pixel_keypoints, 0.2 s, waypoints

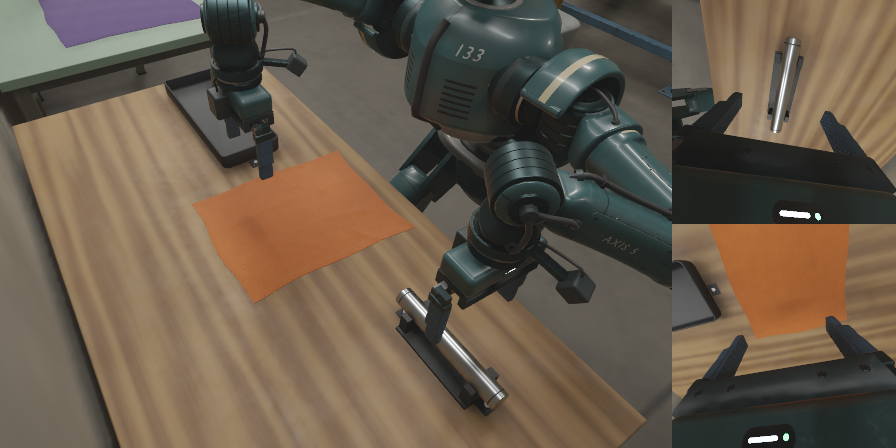R -138 -118 759, -2 69 73, 53 62 -57, 110. L 167 107 592, -1 69 73, -86 37 -36, 110. Base. Camera 640, 2 -69 -73

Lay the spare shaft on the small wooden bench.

R408279519408358504426404531 L652544529601659537654611513
